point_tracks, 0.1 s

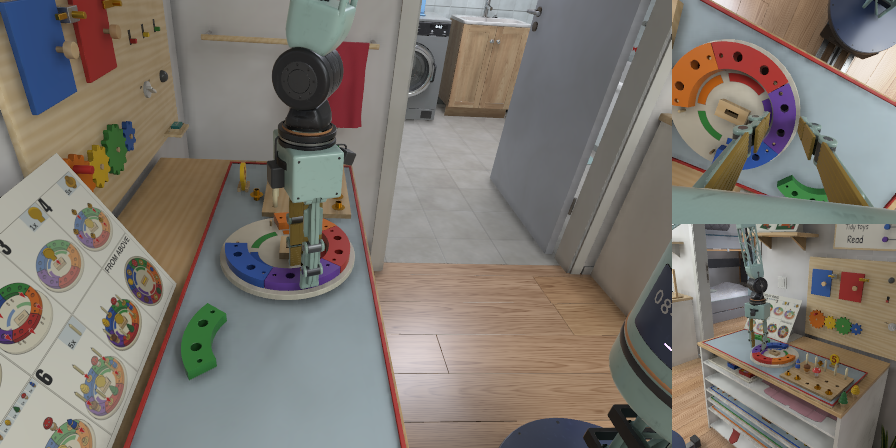R -60 73 805, -6 85 53, 36 51 -78, 58. Base. Camera 557, 6 -85 -52
0: (304.1, 206.2, 0.742)
1: (296.3, 251.2, 0.836)
2: (309.2, 275.8, 0.775)
base: (0.000, 0.000, 0.000)

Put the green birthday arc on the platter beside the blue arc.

0: (296.7, 200.9, 0.725)
1: (287.2, 247.3, 0.818)
2: (304.8, 272.6, 0.757)
